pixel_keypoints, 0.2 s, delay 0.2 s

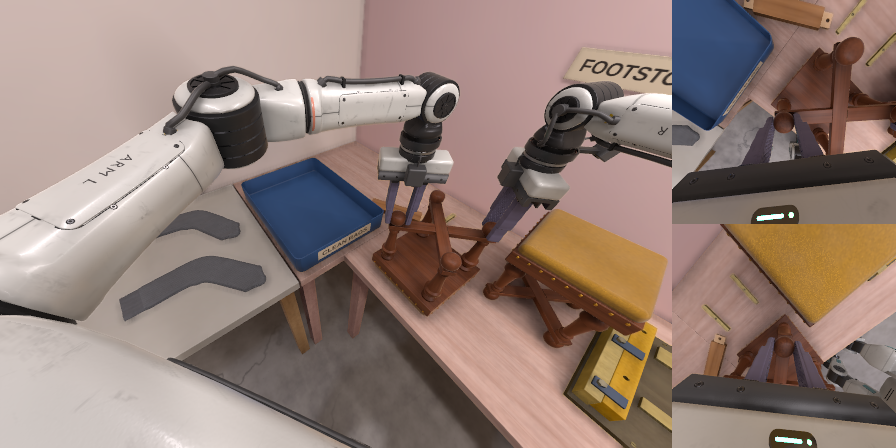R 355 11 509, 0 70 72, -22 70 -68, 36. L 148 -15 534, 0 70 72, 99 8 -7, 36. Base. Camera 1313, 0 -70 -72

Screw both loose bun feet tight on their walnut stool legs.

R685442500661501477647510524 L572425500563492493558486508 B500500500
